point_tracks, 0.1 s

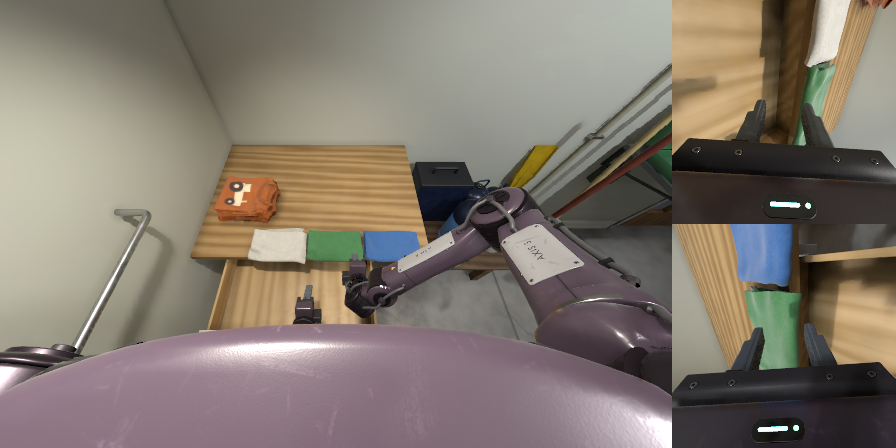R 64 139 774, 1 -27 96, 0 96 27, 47. L -86 231 727, 1 -37 93, 0 -93 -37, 42. Base. Head 0 58. Camera 1234, 0 -53 -85
0: (356.7, 281.6, 0.659)
1: (353.9, 254.3, 0.765)
2: (353.4, 272.1, 0.784)
10: (303.3, 323.4, 0.616)
11: (308.0, 286.4, 0.716)
12: (308.8, 301.8, 0.739)
base: (0.000, 0.000, 0.000)
head: (0.000, 1.012)

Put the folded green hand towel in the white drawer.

0: (356.6, 283.4, 0.665)
1: (353.9, 255.4, 0.769)
2: (353.3, 272.4, 0.789)
10: (305.0, 313.6, 0.630)
11: (309.4, 278.5, 0.730)
12: (310.1, 293.8, 0.753)
